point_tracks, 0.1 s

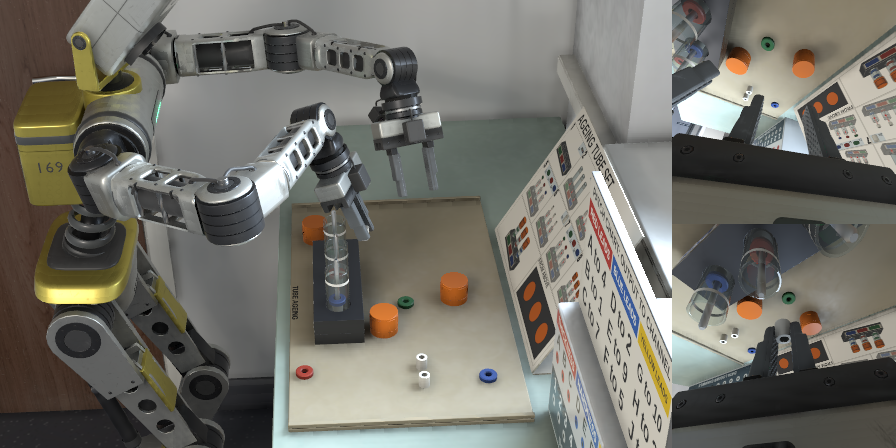R 48 9 1899, 41 82 40, 29 -53 80, 16. L 140 -64 1923, 19 98 10, 94 -21 27, 47. Base. Camera 1214, -3 -84 -55
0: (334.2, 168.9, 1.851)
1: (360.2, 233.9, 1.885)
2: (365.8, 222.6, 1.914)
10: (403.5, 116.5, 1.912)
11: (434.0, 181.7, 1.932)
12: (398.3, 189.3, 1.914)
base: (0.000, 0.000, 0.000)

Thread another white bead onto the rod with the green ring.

0: (317.3, 148.5, 1.879)
1: (344.3, 210.6, 1.919)
2: (347.5, 204.5, 1.935)
10: (403.4, 116.7, 1.911)
11: (434.0, 181.8, 1.932)
12: (398.3, 189.5, 1.914)
